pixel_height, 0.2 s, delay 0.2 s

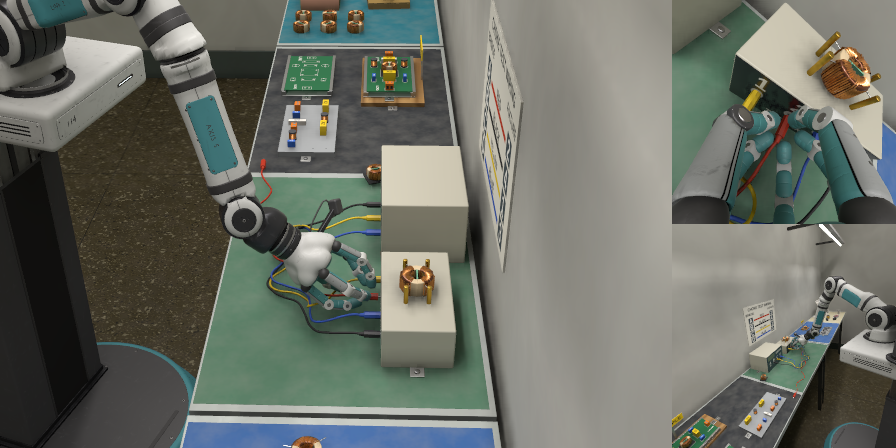R 30 980 1268, 78 62 -1, -21 24 -95, 25, tips 0 -21 147, 20 -6 147, 12 16 147, -12 17 147, -20 -6 147. Base. Camera 1037, -1 55 83, 100 1 0

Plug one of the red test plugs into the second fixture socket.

R357292049499502483503t500500501i501500500m501501500r498502500l499500500
